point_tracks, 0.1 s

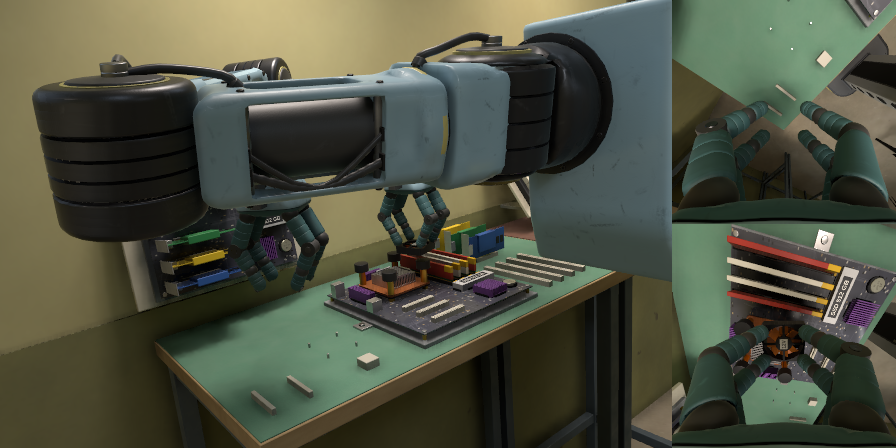R 136 22 939, 12 97 22, 74 6 -67, 31, tips 19 -24 130, 19 23 130, -19 23 130, -19 -24 130. L -64 62 668, 11 97 22, 95 -4 -31, 33, tips 19 24 131, 19 -24 131, -19 -24 131, -19 24 131. Base. Camera 350, -11 -97 -22
0: (407.7, 166.4, 0.913)
1: (402.1, 234.5, 0.956)
2: (426.7, 236.7, 0.922)
3: (0.019, -0.024, 0.130)
4: (0.019, 0.023, 0.130)
5: (-0.019, 0.023, 0.130)
6: (-0.019, -0.024, 0.130)
10: (269.1, 176.6, 0.642)
11: (302.6, 273.4, 0.660)
12: (262.9, 273.8, 0.676)
13: (0.019, 0.024, 0.131)
14: (0.019, -0.024, 0.131)
15: (-0.019, -0.024, 0.131)
16: (-0.019, 0.024, 0.131)
base: (0.000, 0.000, 0.000)

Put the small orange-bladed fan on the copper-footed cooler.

0: (385.2, 177.4, 0.907)
1: (384.7, 245.2, 0.948)
2: (398.8, 248.3, 0.919)
3: (0.019, -0.014, 0.127)
4: (0.019, 0.006, 0.125)
5: (-0.019, 0.007, 0.125)
6: (-0.019, -0.007, 0.125)
10: (268.9, 176.7, 0.642)
11: (302.6, 273.4, 0.660)
12: (263.0, 273.9, 0.676)
13: (0.019, 0.025, 0.131)
